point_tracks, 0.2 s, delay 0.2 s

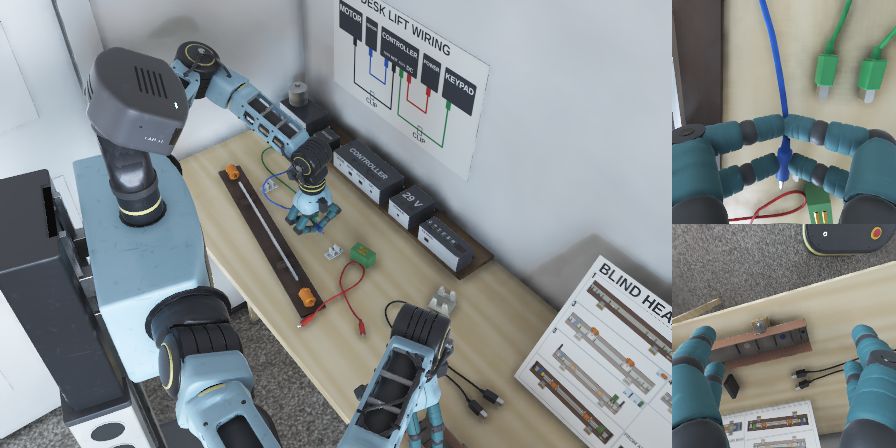R 113 299 1028, 0 69 72, -37 -67 64, 112, tips 19 -66 131, 19 66 131, -19 66 131, -19 -66 131. L -54 7 1528, -1 67 74, 80 -44 41, 0, tips 19 5 107, 19 -6 106, -19 -11 107, -19 11 107. Base. Camera 1142, 0 -69 -72
0: (413.0, 372.2, 0.942)
1: (425.9, 449.5, 0.986)
2: (388.7, 378.0, 1.070)
3: (0.019, -0.066, 0.131)
4: (0.019, 0.066, 0.131)
5: (-0.019, 0.066, 0.131)
6: (-0.019, -0.066, 0.131)
10: (311.3, 189.9, 1.439)
11: (315.5, 224.2, 1.532)
12: (308.6, 228.0, 1.524)
13: (0.019, 0.005, 0.107)
14: (0.019, -0.006, 0.106)
15: (-0.019, -0.011, 0.107)
16: (-0.019, 0.011, 0.107)
base: (0.000, 0.000, 0.000)

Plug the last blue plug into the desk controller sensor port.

0: (413.1, 372.2, 0.942)
1: (426.0, 449.4, 0.986)
2: (388.8, 378.0, 1.071)
10: (308.0, 171.1, 1.429)
11: (309.6, 206.5, 1.523)
12: (306.2, 212.2, 1.510)
13: (0.018, -0.003, 0.100)
14: (0.019, 0.007, 0.094)
15: (-0.019, 0.004, 0.095)
16: (-0.019, -0.004, 0.095)
